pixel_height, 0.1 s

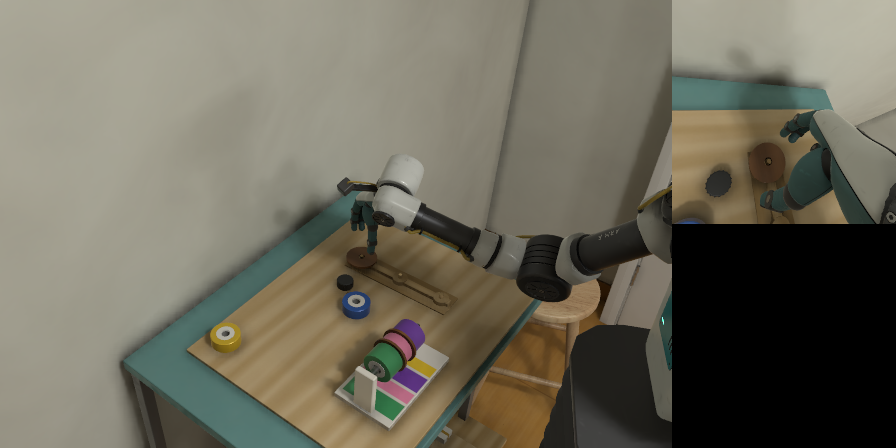R 75 928 1127, -9 99 -13, -25 11 96, 76, tips 15 1 125, 24 92 125, 6 92 125, -10 40 66, -22 40 59. Base. Camera 1021, 1 62 78, 100 -2 0

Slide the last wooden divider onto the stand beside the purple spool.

R361239077514497492501t500500500i500500500m500500500r500500500l500500499 B500500500
